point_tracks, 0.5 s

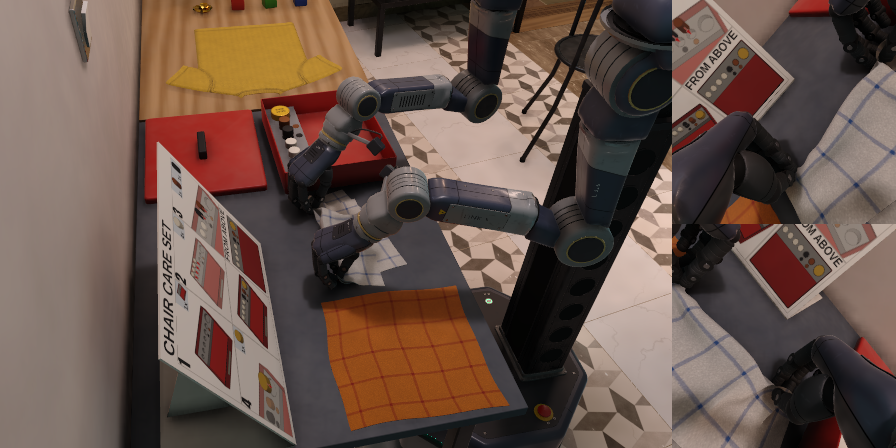R -49 -38 1256, -2 73 69, -84 36 -41, 0, tips 17 41 122, 23 56 126, 4 56 125, -12 50 122, -27 51 109. L -3 86 1126, -2 73 68, 100 7 -4, 0, tips 13 -37 123, 20 -43 123, 3 -46 125, -13 -47 122, -28 -49 109. Base. Camera 1633, 3 -73 -69
0: (310.9, 157.3, 1.174)
1: (315.3, 202.6, 1.260)
2: (306.9, 206.0, 1.252)
3: (0.017, 0.041, 0.122)
4: (0.023, 0.056, 0.126)
5: (0.004, 0.056, 0.125)
6: (-0.012, 0.050, 0.122)
7: (-0.027, 0.051, 0.109)
10: (334.6, 222.3, 1.044)
11: (338.7, 270.5, 1.126)
12: (327.8, 269.7, 1.126)
13: (0.013, -0.037, 0.123)
14: (0.020, -0.043, 0.123)
15: (0.003, -0.046, 0.125)
16: (-0.013, -0.047, 0.122)
17: (-0.028, -0.049, 0.109)
base: (0.000, 0.000, 0.000)

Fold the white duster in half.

0: (310.8, 157.0, 1.174)
1: (324.3, 198.6, 1.269)
2: (297.4, 209.6, 1.243)
3: (0.015, 0.012, 0.124)
4: (0.021, 0.078, 0.126)
5: (0.004, 0.079, 0.125)
6: (-0.013, 0.079, 0.123)
7: (-0.029, 0.081, 0.110)
10: (334.8, 222.3, 1.044)
11: (351.0, 271.4, 1.125)
12: (315.4, 268.8, 1.127)
13: (0.015, -0.011, 0.125)
14: (0.022, -0.081, 0.126)
15: (0.003, -0.079, 0.126)
16: (-0.014, -0.083, 0.123)
17: (-0.029, -0.083, 0.110)
